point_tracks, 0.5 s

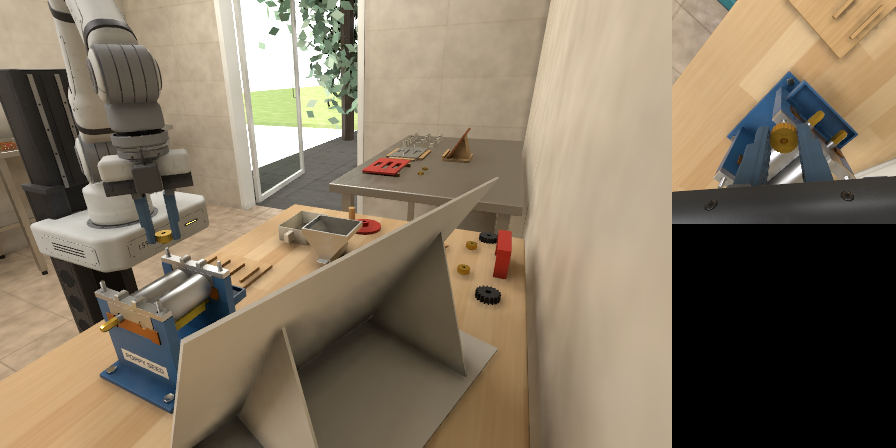R -266 13 542, 2 92 40, 92 -18 36, 23. Base. Camera 1245, -2 -92 -39
0: (143.9, 154.2, 0.494)
1: (146.9, 234.3, 0.535)
2: (177.6, 229.1, 0.550)
base: (0.000, 0.000, 0.000)

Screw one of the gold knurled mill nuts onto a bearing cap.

0: (146.7, 165.6, 0.503)
1: (157.4, 242.6, 0.546)
2: (171.4, 240.1, 0.553)
